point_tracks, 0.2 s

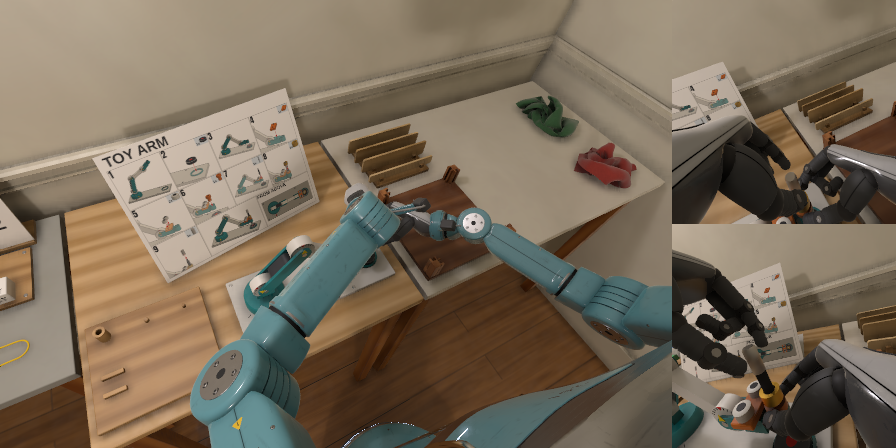R 78 27 827, -83 55 15, -41 -75 51, 11, tips 14 28 125, 15 63 125, 7 45 62. L 76 -14 764, 31 39 87, 46 74 -50, 17, tips 15 -24 124, 15 -69 125, 6 -43 74. Base. Camera 771, 7 -59 -81
0: (415.1, 205.5, 0.810)
1: (372.7, 240.3, 0.819)
2: (366.4, 229.6, 0.835)
3: (0.014, 0.028, 0.125)
4: (0.015, 0.063, 0.125)
5: (0.007, 0.045, 0.062)
10: (356.3, 189.1, 0.660)
11: (375.9, 222.8, 0.755)
12: (366.9, 209.7, 0.773)
13: (0.015, -0.024, 0.124)
14: (0.015, -0.069, 0.125)
15: (0.006, -0.043, 0.074)
base: (0.000, 0.000, 0.000)

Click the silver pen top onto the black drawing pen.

0: (415.4, 205.3, 0.809)
1: (371.8, 238.1, 0.822)
2: (367.7, 231.3, 0.832)
3: (0.015, 0.037, 0.122)
4: (0.016, 0.054, 0.123)
10: (356.0, 189.4, 0.661)
11: (375.6, 223.0, 0.756)
12: (366.6, 210.0, 0.774)
